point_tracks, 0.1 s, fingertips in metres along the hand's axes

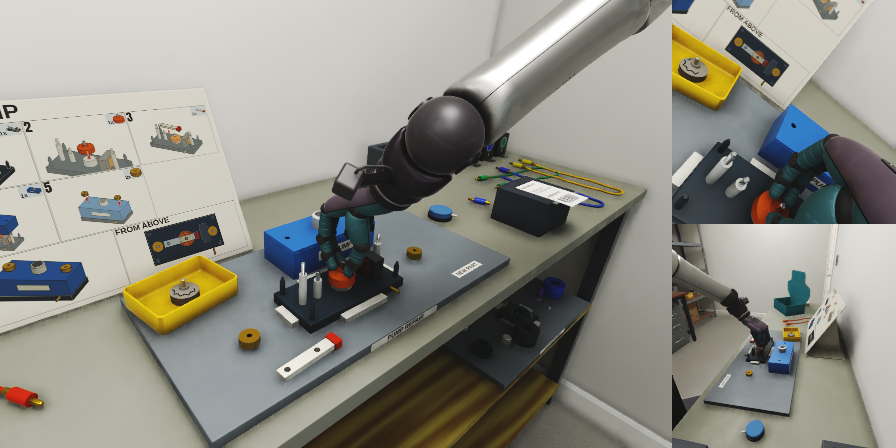R 9 56 572, -7 89 45, -65 -39 66, 10, tips 15 34 124, 23 59 124, 6 60 124, -9 40 58, -21 40 53. Camera 369, 5 -89 -45
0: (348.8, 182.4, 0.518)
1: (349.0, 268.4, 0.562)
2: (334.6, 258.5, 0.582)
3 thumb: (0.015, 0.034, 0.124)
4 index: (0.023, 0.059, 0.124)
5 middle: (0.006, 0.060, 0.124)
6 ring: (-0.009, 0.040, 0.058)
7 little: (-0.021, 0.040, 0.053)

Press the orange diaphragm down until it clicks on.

0: (349.0, 190.8, 0.521)
1: (348.0, 274.1, 0.568)
2: (338.5, 267.6, 0.582)
3 thumb: (0.016, 0.040, 0.122)
4 index: (0.023, 0.058, 0.124)
5 middle: (0.006, 0.059, 0.124)
6 ring: (-0.009, 0.041, 0.057)
7 little: (-0.021, 0.040, 0.052)
